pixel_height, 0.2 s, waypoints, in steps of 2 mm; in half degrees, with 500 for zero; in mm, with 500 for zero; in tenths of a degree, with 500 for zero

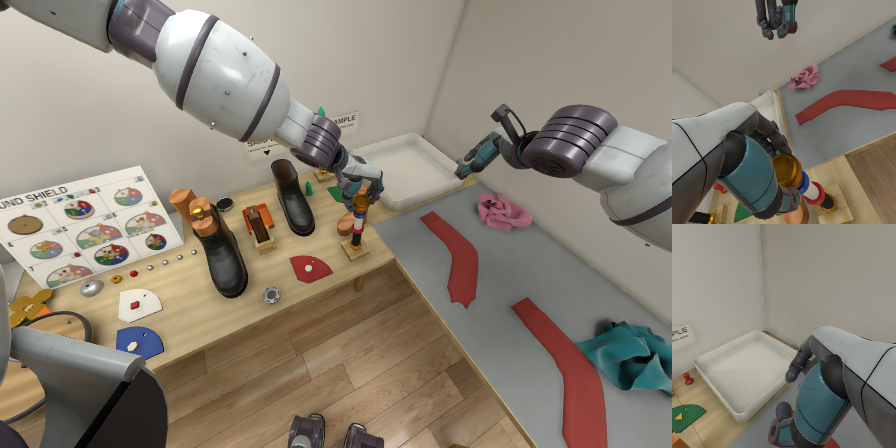R 330 384 499, -37 87 33, 61 -4 79, 18, tips 24 31 133, 25 85 135, 9 55 93. L 71 480 464, 1 100 2, -83 2 -55, 44, tips 22 -25 153, 34 -90 155, 9 -88 154. Base. Camera 1502, 0 78 62, 100 0 0

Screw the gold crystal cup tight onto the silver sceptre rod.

R462165559500500500501t500500500i500500500m500500499 L360200511499523500485t501484497i499508499m500507498 B500500500
